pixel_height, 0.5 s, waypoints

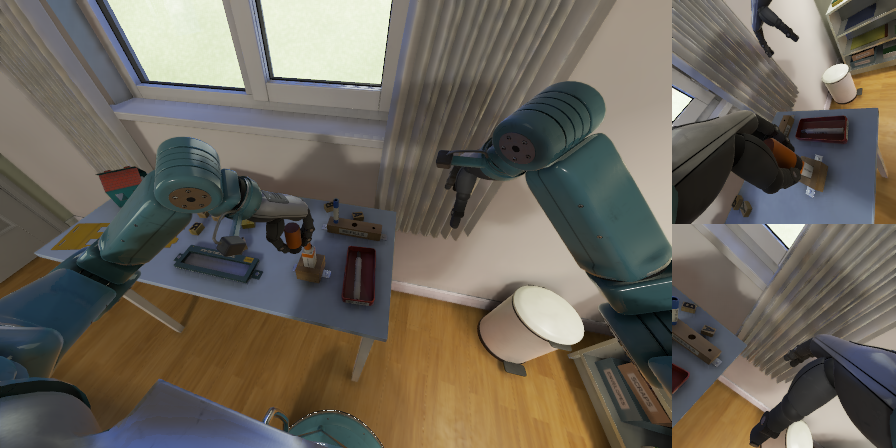R 238 300 345, 0 100 0, 29 0 96, 96, tips 15 -12 123, 21 106 124, 4 106 125. L -84 351 279, 0 100 0, -77 0 -63, 20, tips 15 -28 124, 24 -63 125, 5 -63 125. Base. Camera 547, 0 73 69, 100 0 0

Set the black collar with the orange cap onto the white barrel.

R452201247 L301227198500431500485t502481494i499510497m500509497 B500500500
